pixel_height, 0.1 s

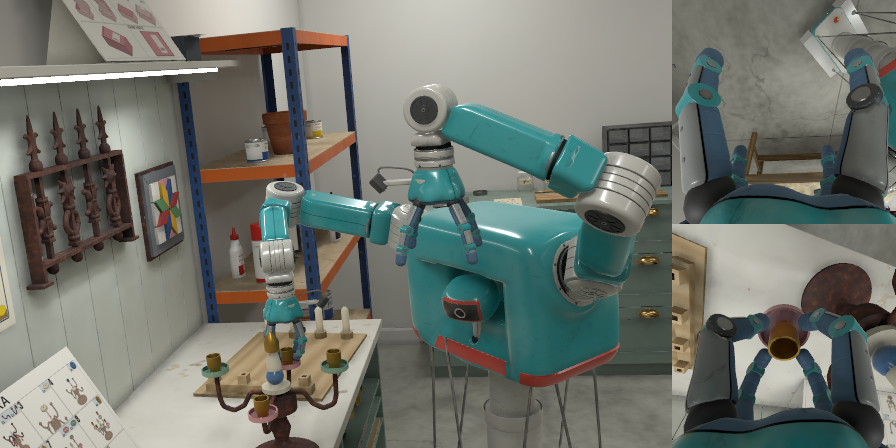R -160 593 1567, 0 100 -3, -63 -3 -77, 41, tips 0 -27 123, 27 0 123, 0 27 123, -27 0 123. L 133 285 1136, 0 100 0, -52 0 86, 126, tips 0 73 123, 73 0 123, 0 -73 123, -73 0 123. Base. Camera 774, -2 20 98, 100 9 0

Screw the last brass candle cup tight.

R286352181500445502501t500500500i500500500m500500500r500500500 L439248489500500500500 B500500500
